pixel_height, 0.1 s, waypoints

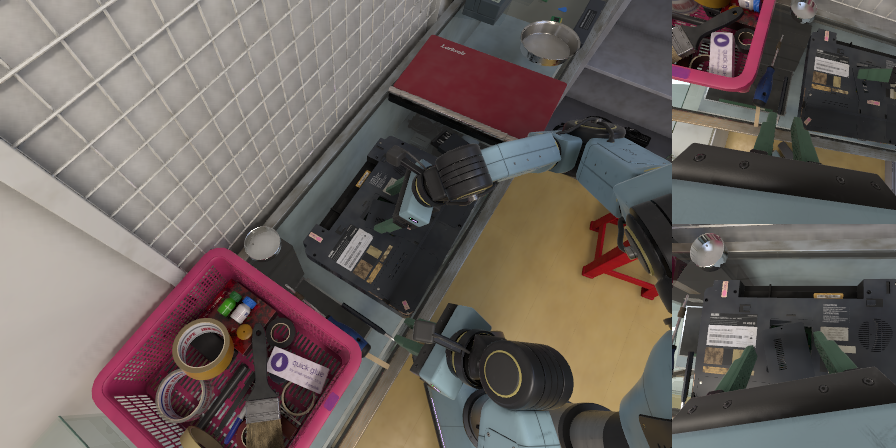R 72 659 343, -48 86 16, 32 0 95, 80. L 85 606 91, -47 82 34, 58 -1 82, 22. Camera 734, -4 90 43, 100 5 0

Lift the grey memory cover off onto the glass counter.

R387213055499500499500 L407332128500500501500
